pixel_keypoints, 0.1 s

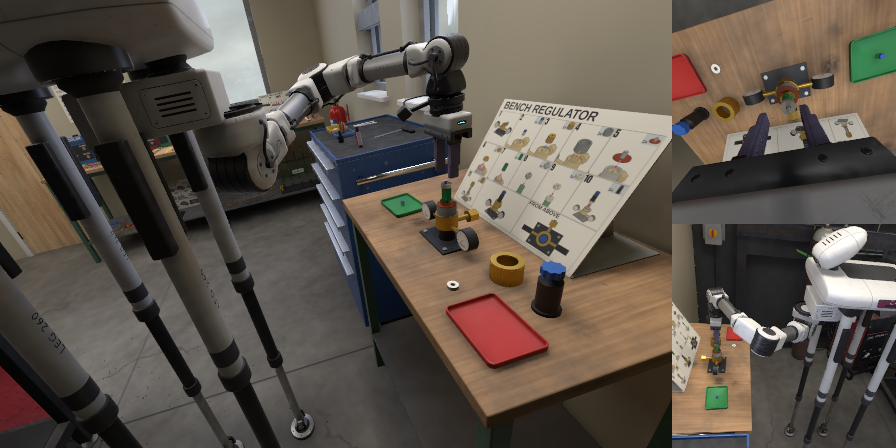R 243 -121 683, 17 88 45, -21 -42 88, 43. Base. Camera 1282, -17 -87 -46

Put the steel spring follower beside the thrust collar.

R608335512617424513601413511 B500500500
